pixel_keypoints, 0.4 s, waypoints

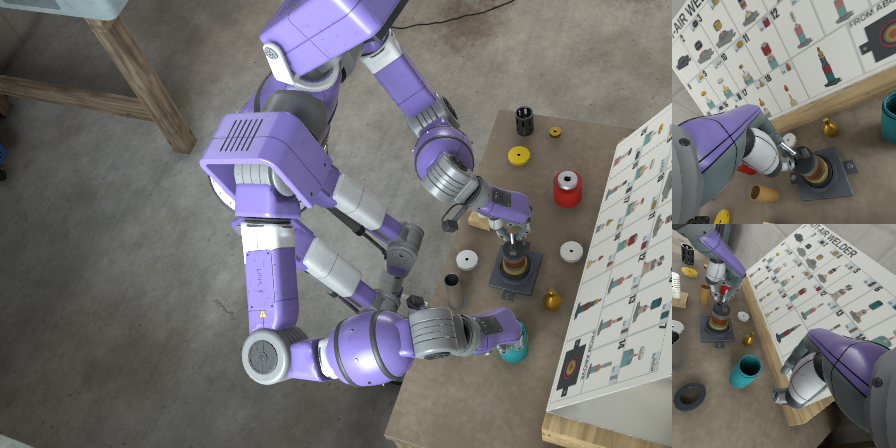R 284 211 1418, 24 52 82, 89 -46 3, 13, tips 15 27 124, 15 67 126, 6 43 74, -10 40 66. L 349 23 1591, 26 51 82, -96 6 26, 1, tips 16 -36 125, 16 -57 125, 6 -45 62, -10 -43 56. Base. Camera 1527, -23 -52 -82

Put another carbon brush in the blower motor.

R654634500650685500669670500t500499501i500500500m500500500r500500500 L671468500673516500680516501t502486496i502513495m500500500r500501500 B500500500
